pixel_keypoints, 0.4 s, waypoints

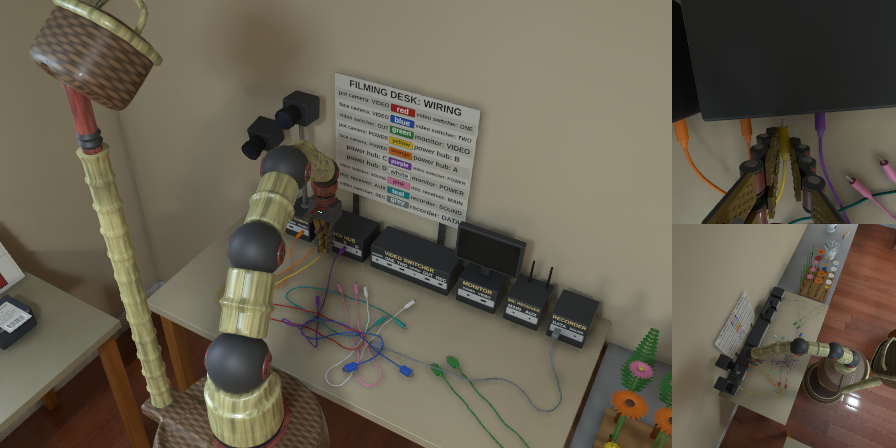R -31 68 2071, 1 78 62, 84 34 -43, 11. Base. Camera 2271, -1 -78 -63

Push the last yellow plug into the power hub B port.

R489486504488530502493533505 B500500500
